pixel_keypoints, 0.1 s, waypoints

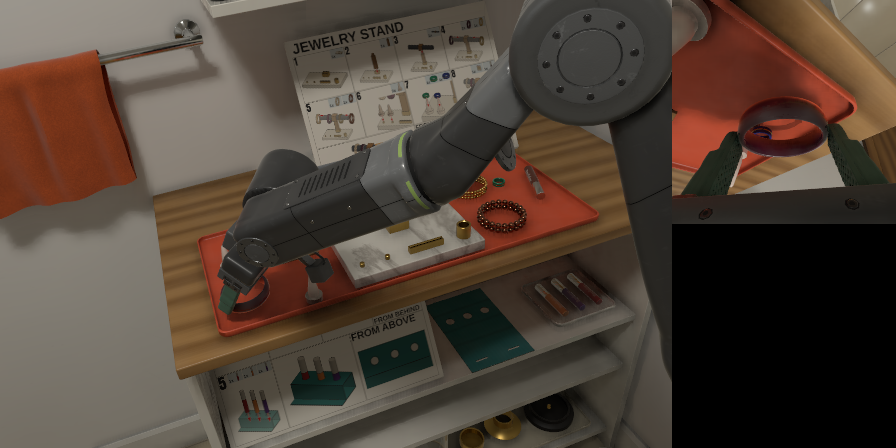R -136 90 826, -34 58 74, -44 60 -67, 72. Base. Camera 569, -11 -82 -56

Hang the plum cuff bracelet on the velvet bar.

R418508489425543493396607508 B501499500
